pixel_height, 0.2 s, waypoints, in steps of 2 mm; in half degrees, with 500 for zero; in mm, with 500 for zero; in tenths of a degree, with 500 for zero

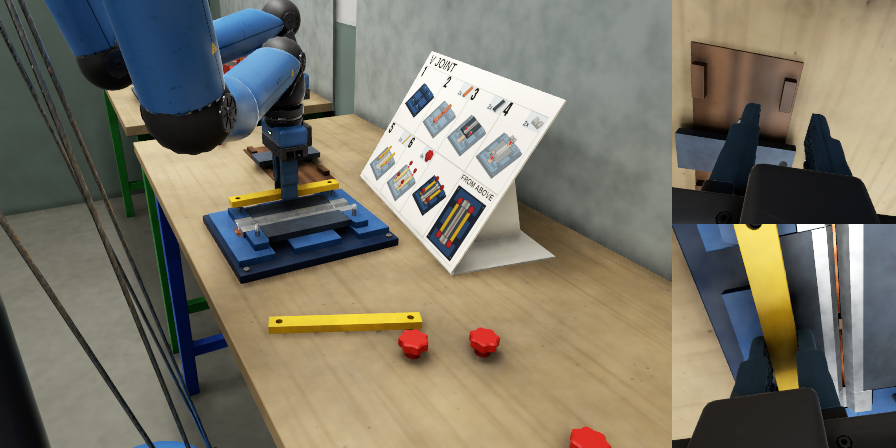R -87 386 893, 0 100 0, 44 0 -90, 22. L -103 342 1074, 0 100 0, -90 0 -44, 37. Base. Camera 1303, 0 45 89, 100 -1 0

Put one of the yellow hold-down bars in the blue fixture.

R285190457500499500478 L284133481 B500500500
